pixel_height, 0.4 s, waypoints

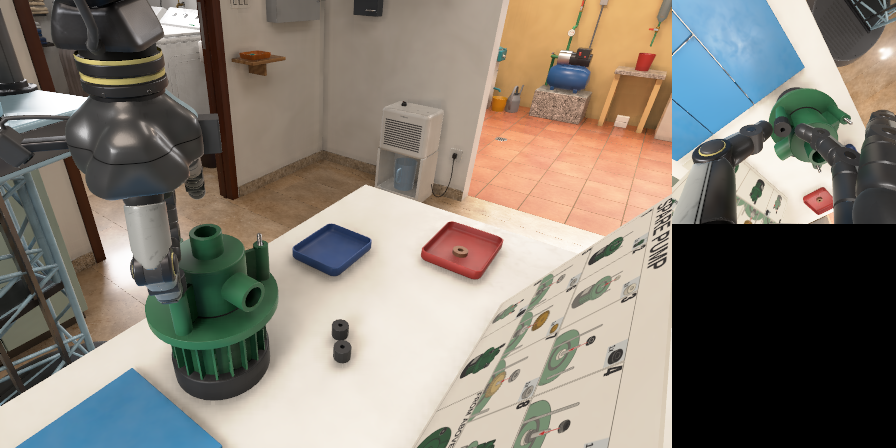R -162 254 343, -2 100 7, -27 -8 96, 30, tips 0 -28 176, 30 116 165, 0 25 178, -30 124 157. Base. Camera 467, 2 51 86, 100 -3 0

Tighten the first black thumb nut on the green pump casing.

R168266210500479500500t500500500i500507494m500500500r500499501 B500500500
